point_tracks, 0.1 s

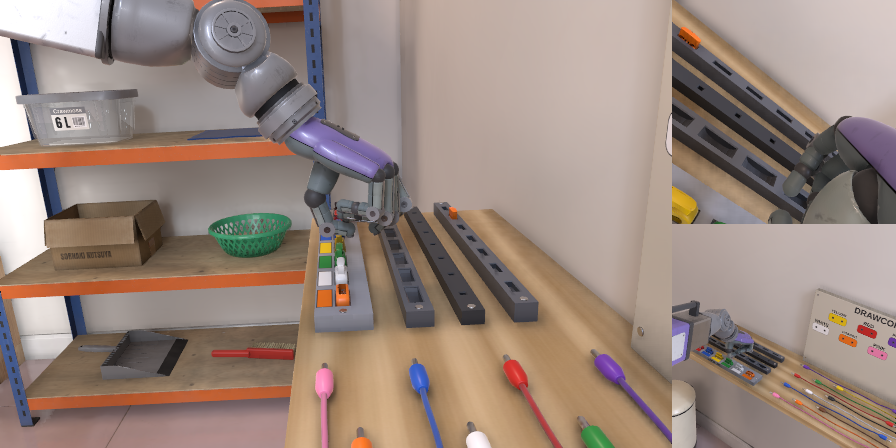R 27 17 546, 7 96 27, 100 -5 -7, 0, tips 18 34 104, 19 62 104, 6 36 86, -9 32 78, -18 32 70. Base. Camera 212, -5 -96 -28
0: (354.4, 122.7, 0.514)
1: (351.6, 239.8, 0.547)
2: (370.8, 238.9, 0.546)
3: (0.018, 0.034, 0.104)
4: (0.019, 0.062, 0.104)
5: (0.006, 0.036, 0.086)
6: (-0.009, 0.032, 0.078)
7: (-0.018, 0.032, 0.070)
base: (0.000, 0.000, 0.000)

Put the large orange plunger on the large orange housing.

0: (385.6, 117.5, 0.554)
1: (381.2, 226.8, 0.587)
2: (399.1, 226.0, 0.586)
7: (-0.017, 0.033, 0.070)
